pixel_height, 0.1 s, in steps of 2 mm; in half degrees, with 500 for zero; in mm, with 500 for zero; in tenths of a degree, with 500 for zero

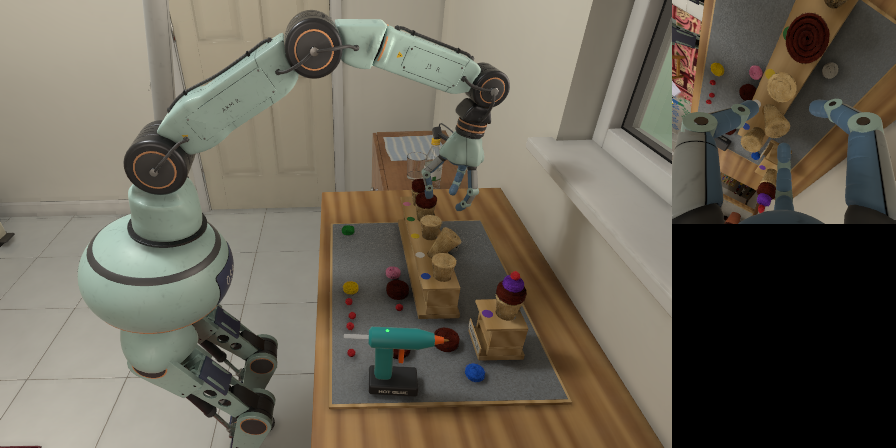R 239 520 881, -19 98 -3, 98 19 -2, 66, tips 0 -41 146, 36 20 146, -35 20 146. Base. Camera 1487, -2 56 83, 100 3 0

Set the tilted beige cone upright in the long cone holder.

R455212473501500513501t500500500i499500500m500500500 B500500500
